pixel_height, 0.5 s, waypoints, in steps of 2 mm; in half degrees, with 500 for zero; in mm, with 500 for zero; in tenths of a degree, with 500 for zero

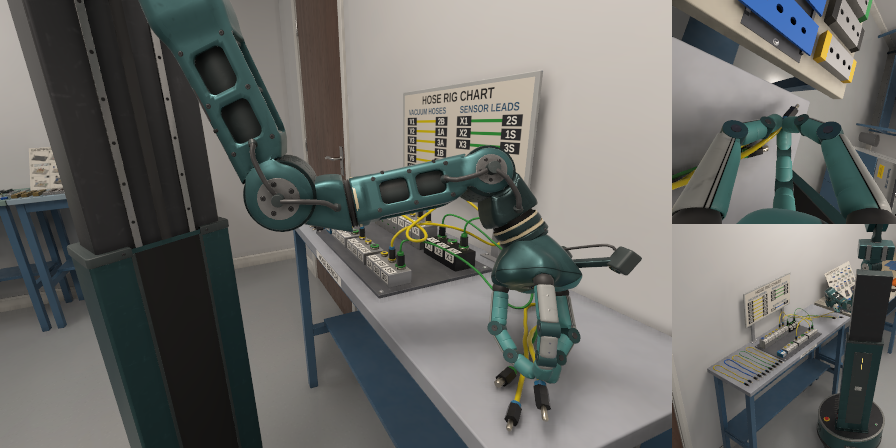R 218 289 328, -16 79 -59, -94 -30 -15, 1, tips 0 -11 152, 5 3 150, -9 5 150. Base. Camera 1230, -2 30 95, 100 6 0

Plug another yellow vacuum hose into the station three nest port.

R540364472500500500499t500506497i496498498m505497498 B500500500
